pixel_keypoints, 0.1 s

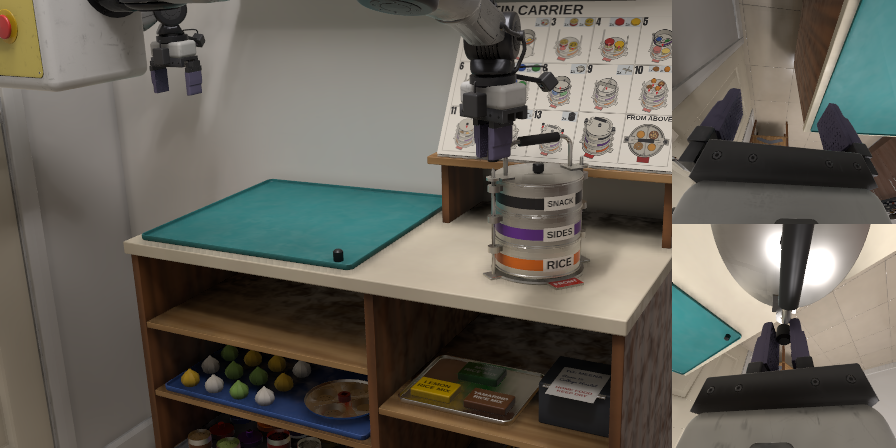R 244 -115 1418, 6 95 30, 56 21 -80, 17. L -354 -304 2044, 6 95 29, 80 13 -58, 94. Base. Camera 532, -5 -95 -29

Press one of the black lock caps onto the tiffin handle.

R654278501651392497659394506 B500500500
